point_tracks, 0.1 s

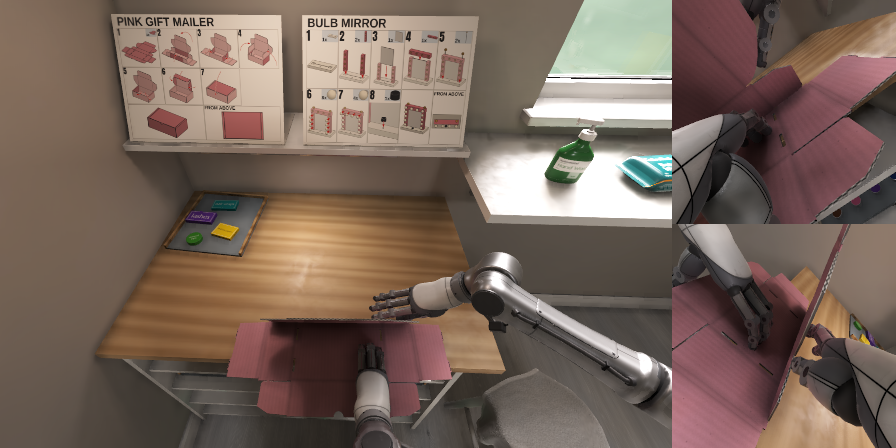R 205 231 724, 1 60 80, -100 -3 3, 44, tips 30 105 101, 33 163 91, 5 166 110, -19 157 105. L 87 391 680, 1 54 84, -3 84 -54, 104, tips 6 39 114, 26 -140 114, 8 -140 114, -11 -143 108. Base. Head 2 45. Camera 1492, 0 -71 -70
0: (430.3, 297.7, 0.627)
1: (431.0, 317.2, 0.722)
2: (405.0, 316.2, 0.725)
3: (0.030, 0.105, 0.101)
4: (0.033, 0.163, 0.091)
5: (0.005, 0.166, 0.110)
6: (-0.019, 0.157, 0.105)
10: (378.7, 388.0, 0.579)
11: (373.7, 423.6, 0.647)
12: (371.7, 362.1, 0.714)
13: (0.006, 0.039, 0.114)
14: (0.026, -0.140, 0.114)
15: (0.008, -0.140, 0.114)
16: (-0.011, -0.143, 0.108)
base: (0.000, 0.000, 0.000)
head: (0.040, 0.780)

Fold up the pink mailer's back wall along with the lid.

0: (428.3, 280.7, 0.648)
1: (429.4, 304.4, 0.740)
2: (404.1, 303.5, 0.741)
4: (0.033, 0.161, 0.091)
6: (-0.019, 0.156, 0.106)
10: (377.7, 385.6, 0.589)
11: (373.0, 425.1, 0.650)
12: (371.3, 364.2, 0.723)
13: (0.006, 0.040, 0.114)
14: (0.025, -0.141, 0.113)
15: (0.009, -0.132, 0.120)
